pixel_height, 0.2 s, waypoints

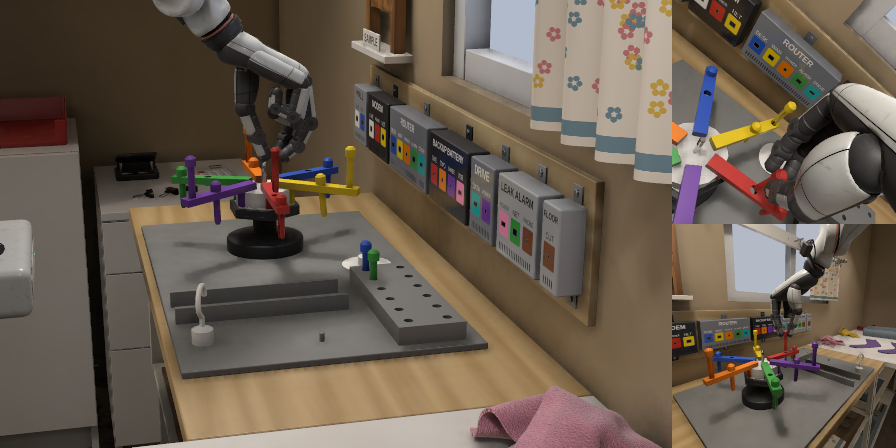R -98 378 1722, 1 100 0, 95 -1 32, 7, tips 22 51 177, 34 78 178, 9 81 178, -14 61 80, -31 59 72. Base. Camera 583, 0 28 96, 100 0 0

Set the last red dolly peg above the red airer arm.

R273152198499500501493t500509498i499498499m500493497r500500500l501500500
